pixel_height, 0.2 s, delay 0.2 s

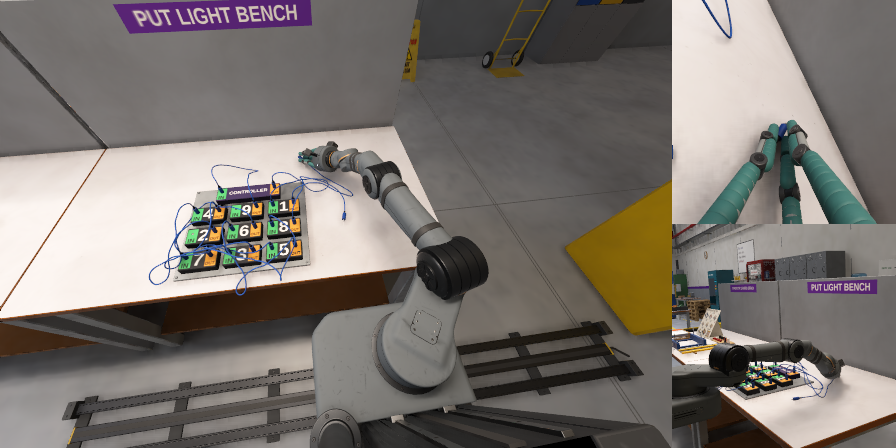R -149 697 852, -67 44 60, -32 -90 31, 16. Base. Head -8 55. Camera 709, 0 82 57, 100 0 0

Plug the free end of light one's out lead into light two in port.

R297148066508486487490 B500500500 E499500
